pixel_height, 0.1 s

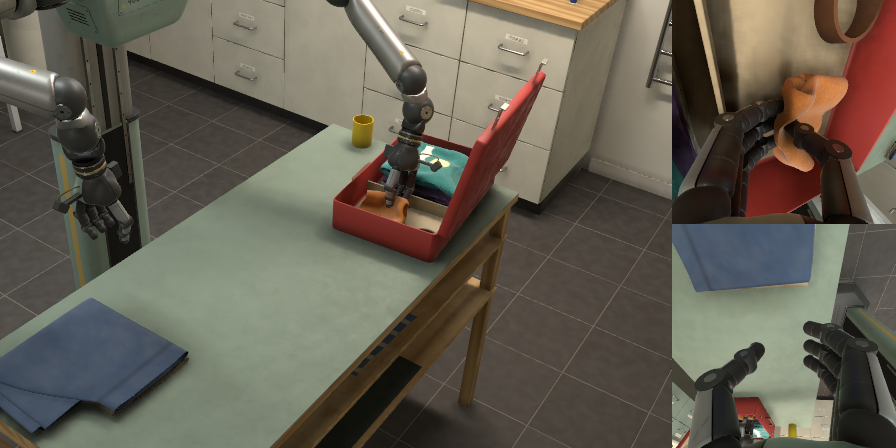R -400 990 1351, 13 99 7, -82 7 56, 45, tips 0 -32 145, 23 30 146, 0 31 146, -23 31 147. L 190 1147 1731, -22 90 -37, -44 -43 -79, 5, tips 0 9 143, 23 -8 145, 0 -14 147, -23 -7 145. Base. Camera 1190, 3 58 82, 100 -5 0

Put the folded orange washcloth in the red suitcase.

R111230200500500500501t500500500i500500500m500499500r500499500 L391199044499500500495t500491496i500502499m500509497r500501499 B500500500
